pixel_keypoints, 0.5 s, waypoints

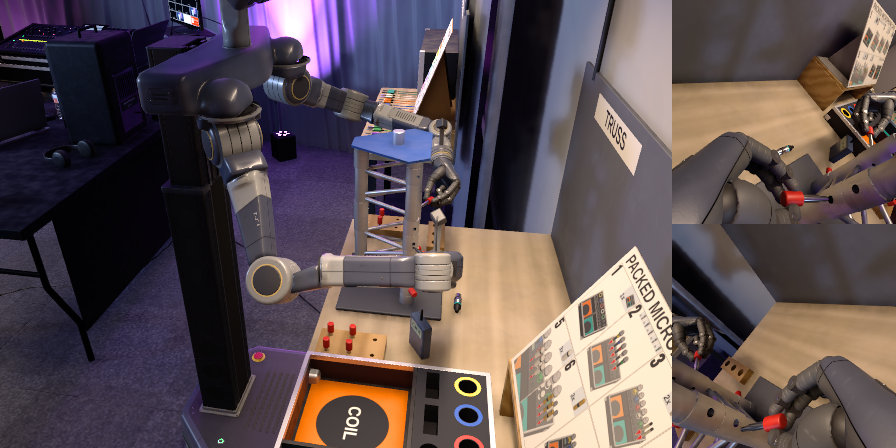R 203 76 1219, -37 -2 93, 93 8 37, 5, tips 14 35 124, 24 58 126, 6 53 125, -10 43 56, -22 42 51. L 256 -67 1469, -64 70 -33, -76 -50 40, 7, tips 15 -35 124, 24 -59 125, 6 -56 125, -10 -42 56, -22 -42 51. Base. Camera 861, -2 -87 -49

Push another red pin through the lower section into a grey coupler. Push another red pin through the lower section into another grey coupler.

R614569501585550504592552501t504510497i498489496m500500500r500499501l501499501 L619418500591460499596465502t501491498i499505498m499504498r500501501l500500500 B500500500
